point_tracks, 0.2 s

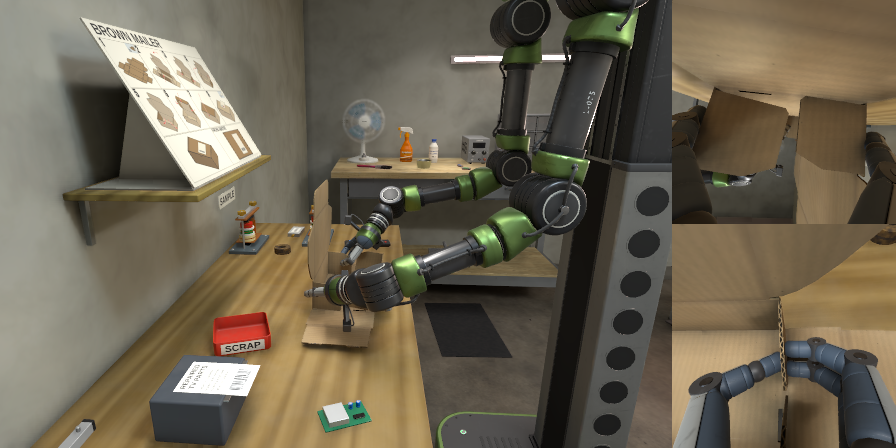R 15 118 1241, -65 73 23, 5 -26 96, 0, tips 0 -7 128, 12 8 130, -12 8 130. L 26 170 1030, 6 24 97, -100 -1 7, 126, tips 0 92 134, 12 -85 140, -12 -93 134. Base. Camera 498, -1 -96 -28
0: (367.7, 233.9, 1.213)
1: (340.0, 265.1, 1.231)
2: (340.3, 262.7, 1.251)
3: (0.000, -0.007, 0.128)
4: (0.012, 0.008, 0.130)
5: (-0.012, 0.008, 0.130)
10: (343.6, 289.6, 0.913)
11: (315.6, 293.2, 1.035)
12: (376.4, 294.7, 1.025)
13: (0.000, 0.092, 0.134)
14: (0.012, -0.085, 0.140)
15: (-0.012, -0.093, 0.134)
base: (0.000, 0.000, 0.000)

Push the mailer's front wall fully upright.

0: (367.9, 236.1, 1.214)
1: (340.7, 267.6, 1.232)
2: (340.9, 265.2, 1.251)
3: (0.000, 0.006, 0.121)
4: (0.012, -0.007, 0.122)
5: (-0.012, -0.010, 0.113)
10: (341.8, 289.2, 0.918)
11: (316.4, 292.2, 1.042)
12: (376.8, 294.5, 1.026)
13: (0.000, 0.089, 0.136)
15: (-0.012, -0.090, 0.136)
